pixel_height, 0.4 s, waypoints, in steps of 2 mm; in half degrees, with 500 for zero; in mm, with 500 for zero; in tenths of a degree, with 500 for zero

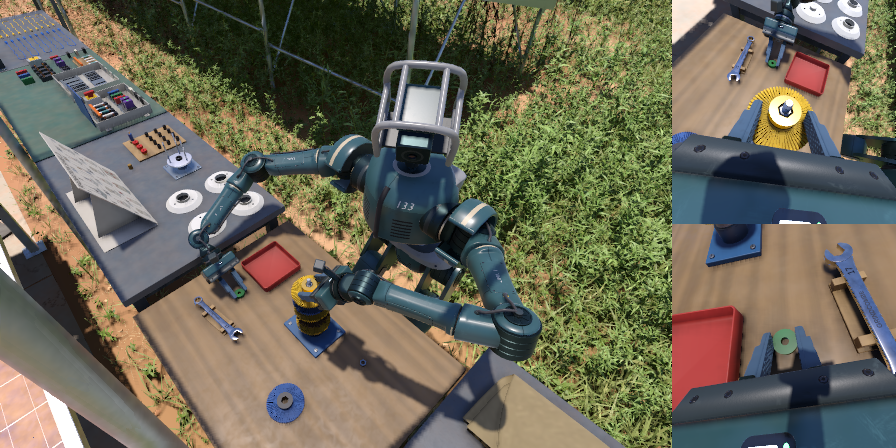R -336 1036 712, 57 65 -51, -67 0 -75, 30. L -81 831 581, -62 63 46, 59 -1 81, 58. Base. Camera 1836, -1 72 70, 100 2 0

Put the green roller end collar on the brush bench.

R238291397500500500470 L309285501500500500500 B500500500
